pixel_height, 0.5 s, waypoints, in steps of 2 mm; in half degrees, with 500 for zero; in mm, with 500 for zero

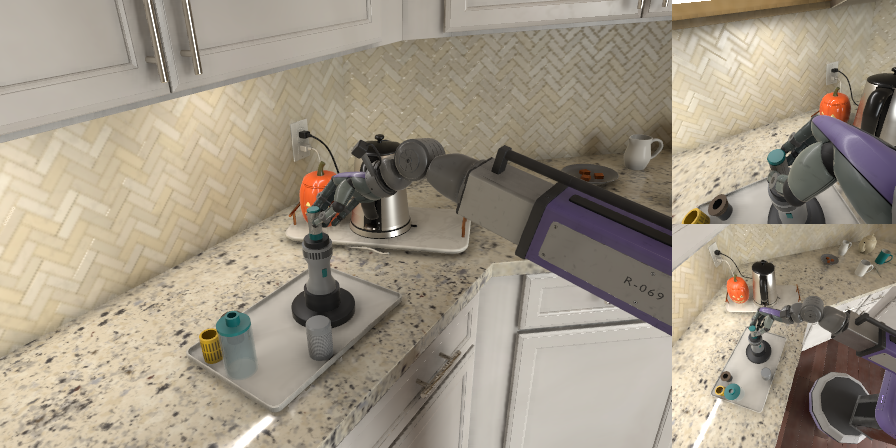R -61 408 851, -71 68 -20, -26 1 97, 20, tips 18 30 122, 22 66 123, 3 65 123, -12 57 119, -27 60 108. Camera 1535, -3 45 89, 100 6 0

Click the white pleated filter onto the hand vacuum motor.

R316212568500500500512t499491500i500507500m500507500r500511500l500511500
